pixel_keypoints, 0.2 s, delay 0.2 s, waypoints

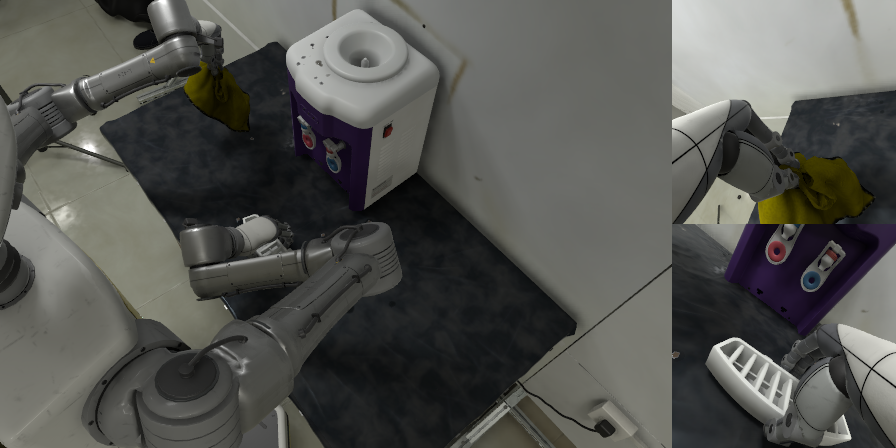R -159 51 1198, 13 42 90, 77 -61 18, 52, tips 13 14 134, 24 82 135, 7 83 136, -11 84 132. L -287 -376 1221, -1 52 85, -16 84 -51, 2, tips 17 -39 135, 26 -53 136, 8 -61 137, -12 -52 131. Base. Camera 1088, 1 -52 -85

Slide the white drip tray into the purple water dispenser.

R424465516427511516447490513t502523496i499488498m500492498r500496499 L369199501379267502381261499t505463482i493522489m497515493r500501500 B500501500
